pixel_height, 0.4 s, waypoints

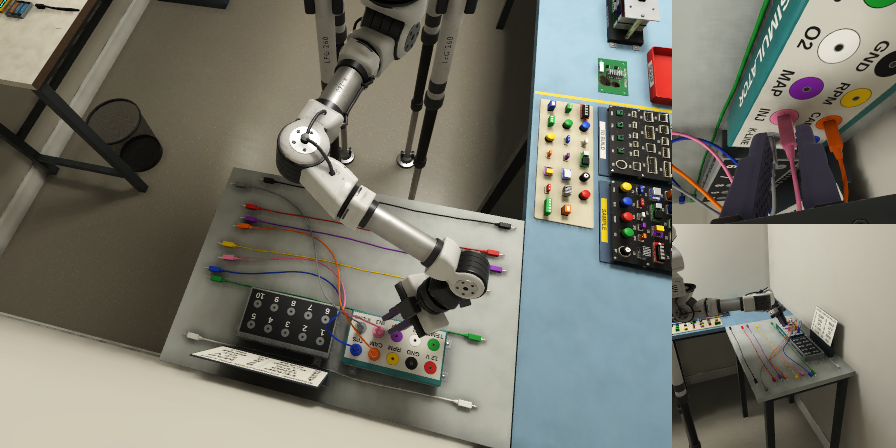R 72 872 149, -55 81 -23, 37 -1 -93, 19. Base. Camera 952, -5 92 40, 100 5 0

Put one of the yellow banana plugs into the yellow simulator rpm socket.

R422307091505516448500
